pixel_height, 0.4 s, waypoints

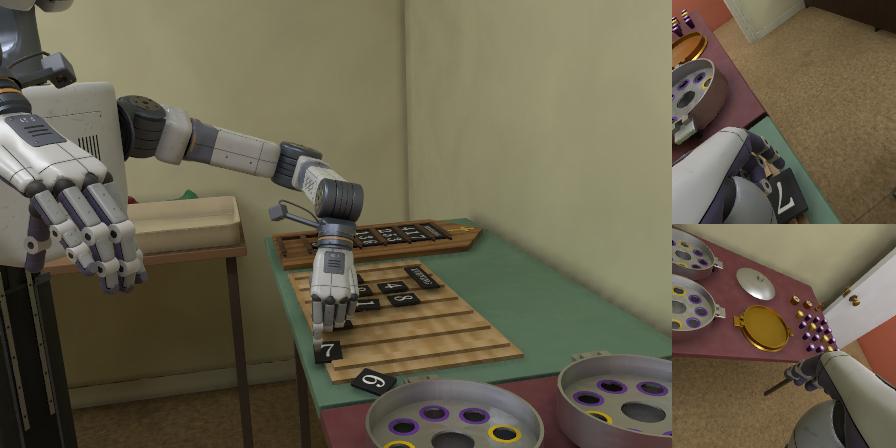R -233 165 542, 0 100 0, 90 0 -43, 96, tips 15 -12 123, 21 106 124, 4 106 125, -13 107 122, -28 104 102. L -53 437 1002, -18 97 14, -4 -15 99, 45, tips 15 -6 125, 15 -88 125, 6 -43 74, -10 -40 66, -21 -39 60. Base. Camera 488, -1 25 97, 100 5 0

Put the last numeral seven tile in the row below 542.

R080265323500500500500 L317339038501497500501t500500500i500500500m500500499r500500499l500500500 B500500500
